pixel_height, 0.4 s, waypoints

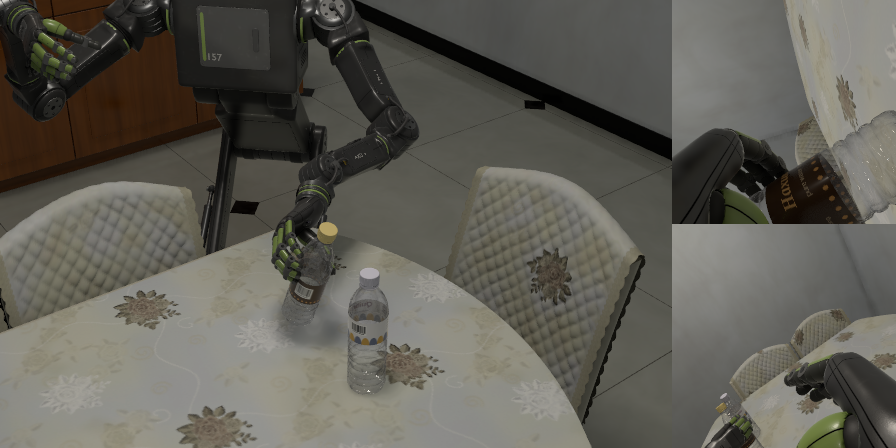R -454 650 1618, 92 35 -17, -14 -12 -98, 96, tips 15 -12 123, 21 106 124, 4 106 125, -13 107 122, -28 104 102. L -37 928 1329, 41 38 -83, 87 13 48, 54, tips 15 -9 125, 21 -77 125, 4 -78 125, -12 -78 121, -28 -75 109. Camera 1079, 0 53 85, 100 -1 0

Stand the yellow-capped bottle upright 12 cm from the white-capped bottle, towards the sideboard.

R083052429500500500500 L319281138478495475486t500489500i500506500m499503499r500502500l500499500
